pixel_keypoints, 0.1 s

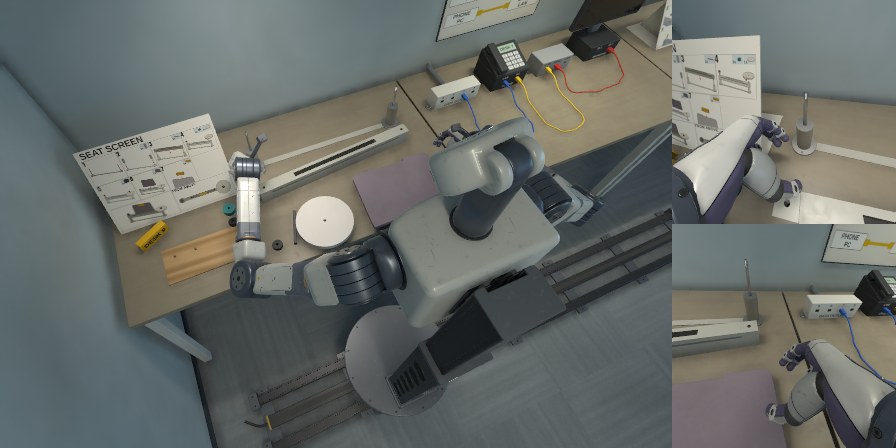R 374 -268 1405, -48 44 75, 9 -83 55, 60, tips 15 9 124, 24 84 125, 7 84 125, -10 40 66, -21 40 60. L -282 -198 1317, 28 9 96, 84 45 -29, 60, tips 15 -9 124, 24 -85 126, 7 -84 126, -10 -40 66, -21 -39 60. Base. Camera 1962, 1 -49 -87

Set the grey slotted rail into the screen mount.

R610338518591384513586362513t500500500i500500500m500500500l499500500 L399404501428433494411410502t500500500i500500500m500500500r500500500l499500500 B500500500
